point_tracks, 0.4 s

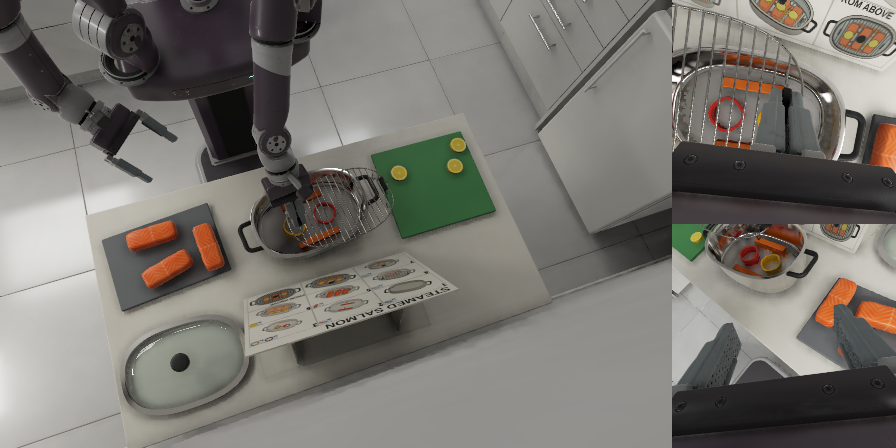R -380 -143 981, 70 49 51, -41 87 -27, 94. L -86 -13 1033, 17 70 69, -91 38 -17, 7. Base. Camera 1128, 6 -32 -95
0: (103.0, 122.5, 0.919)
1: (170.6, 134.4, 0.996)
2: (143.3, 178.8, 0.966)
10: (283.8, 176.2, 0.949)
11: (291.2, 219.6, 1.030)
12: (302.4, 214.9, 1.035)
base: (0.000, 0.000, 0.000)

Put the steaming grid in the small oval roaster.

0: (102.9, 122.5, 0.919)
1: (170.5, 134.4, 0.996)
2: (143.1, 178.8, 0.966)
10: (261.4, 177.8, 0.946)
11: (272.1, 220.6, 1.027)
12: (280.5, 217.1, 1.031)
